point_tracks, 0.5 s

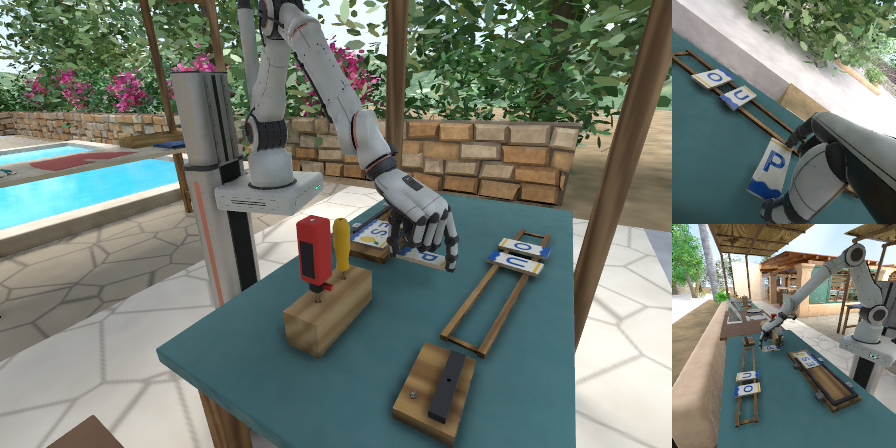R 182 68 704, 6 92 39, 80 19 -57, 68, tips 22 8 177, 21 133 179, 9 62 90, -14 59 80, -31 59 73. Base. Camera 419, -4 -92 -39
0: (421.4, 201.9, 0.657)
1: (400.4, 249.6, 0.729)
2: (439.0, 259.6, 0.678)
3: (0.022, 0.008, 0.177)
4: (0.021, 0.133, 0.179)
5: (0.009, 0.062, 0.090)
6: (-0.014, 0.059, 0.080)
7: (-0.031, 0.059, 0.073)
base: (0.000, 0.000, 0.000)

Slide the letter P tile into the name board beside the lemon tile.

0: (373.1, 190.8, 0.740)
1: (359.4, 236.1, 0.803)
2: (386.4, 242.5, 0.762)
3: (0.023, 0.040, 0.174)
4: (0.023, 0.102, 0.179)
5: (0.009, 0.064, 0.088)
6: (-0.015, 0.062, 0.079)
7: (-0.030, 0.059, 0.073)
